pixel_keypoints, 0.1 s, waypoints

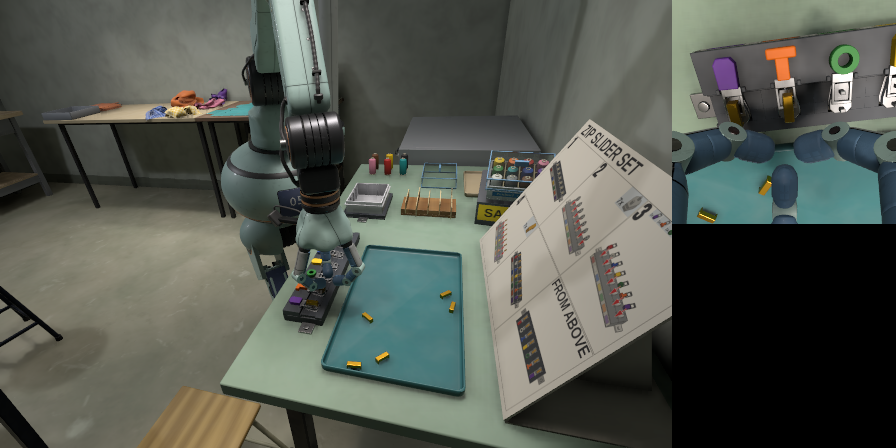R -12 102 616, 8 87 48, 80 -34 49, 16, tips 0 -16 133, 14 8 133, -13 8 132. Base. Camera 433, -8 -87 -48

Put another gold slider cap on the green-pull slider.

R521515431515611447533606426i500500500m500500500 B500500500
